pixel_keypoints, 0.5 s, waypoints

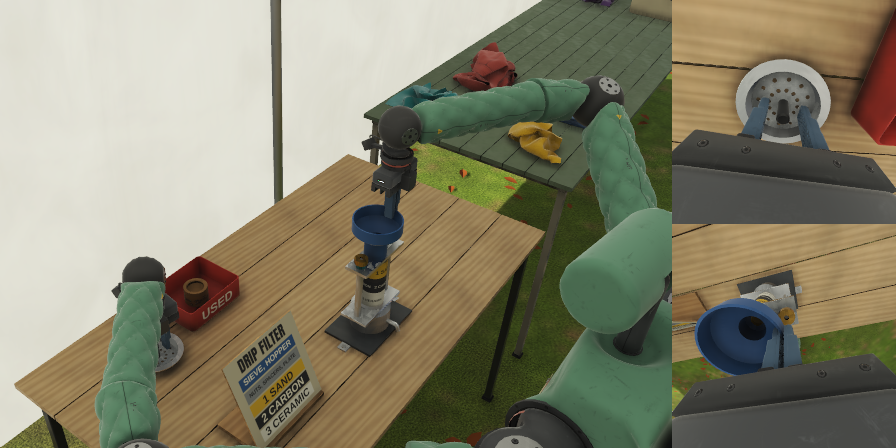R 122 -29 1520, -4 80 59, 58 -47 67, 3. L -401 278 1531, -4 81 59, 69 -40 60, 41. Base. Camera 1169, 4 -81 -59

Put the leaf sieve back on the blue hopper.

R558410500552482502555477499 L314625500325681492317688508 B500500500
